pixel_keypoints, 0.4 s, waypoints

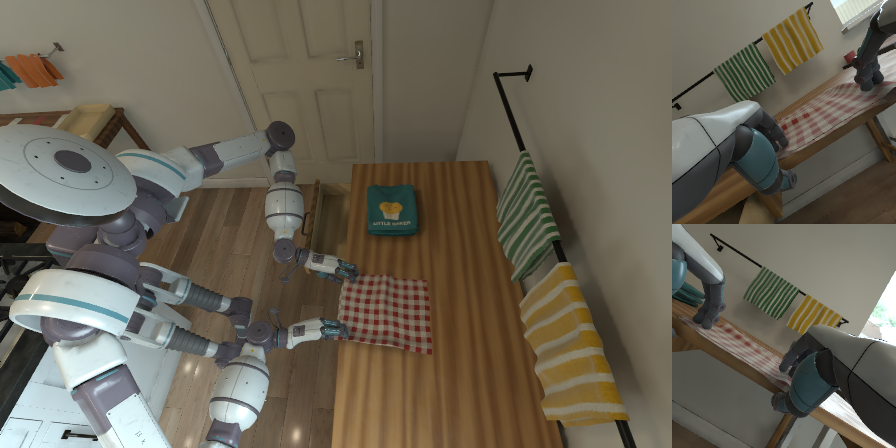R 4 371 1094, 77 35 53, 63 -46 -62, 39, tips 22 28 153, 30 88 154, 6 88 154. L 34 207 1216, 61 54 58, -77 24 59, 45, tips 22 -26 153, 30 -91 154, 6 -92 154. Base. Camera 1886, -12 -58 -81

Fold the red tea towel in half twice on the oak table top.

R471652503496665500505660507t500506500i500493500m500492500 L489558500502582499514580505t500496500i500504500m500504500 B500500500
